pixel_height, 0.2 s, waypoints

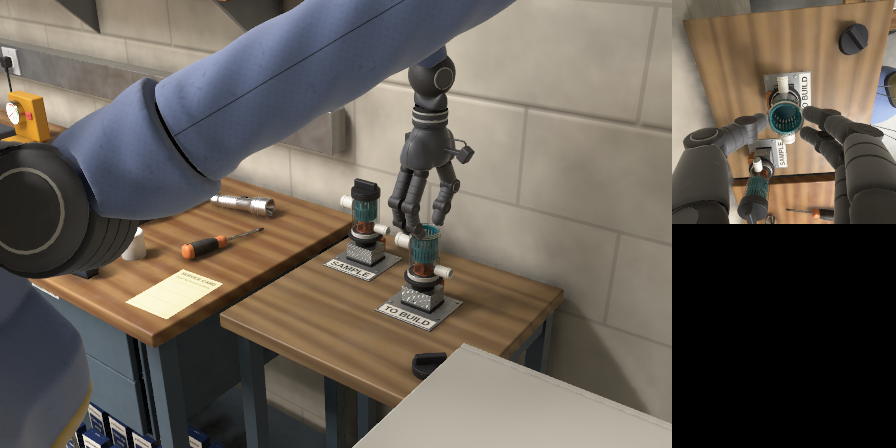R 151 551 1171, 0 100 0, -72 0 -69, 44, tips 0 -33 176, 15 33 178, -15 33 178. Camera 726, -1 43 90, 100 2 0

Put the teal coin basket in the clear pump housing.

R425220175500500500509t500496500i500504500m500504500
